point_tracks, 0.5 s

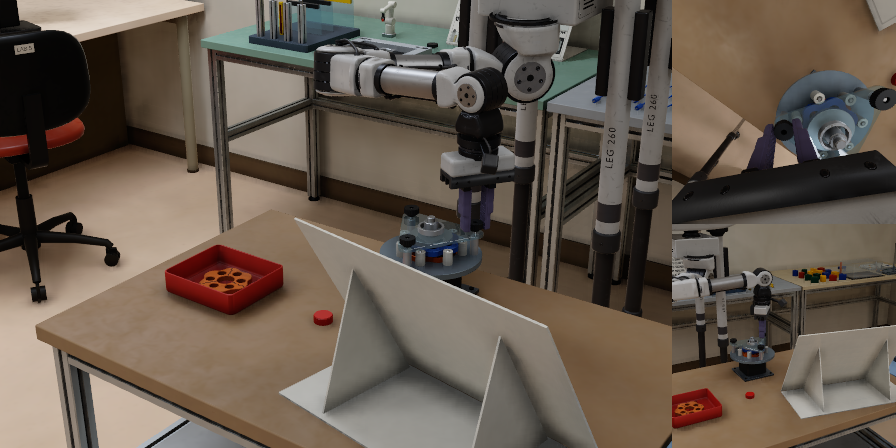R 230 -3 1664, 2 92 40, -95 13 -27, 24. Base. Camera 1591, -1 -92 -40
0: (477.2, 152.4, 1.616)
1: (486.5, 219.5, 1.669)
2: (461.9, 223.0, 1.658)
base: (0.000, 0.000, 0.000)

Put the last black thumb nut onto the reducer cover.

0: (476.9, 153.2, 1.615)
1: (480.1, 222.6, 1.661)
2: (468.2, 221.0, 1.667)
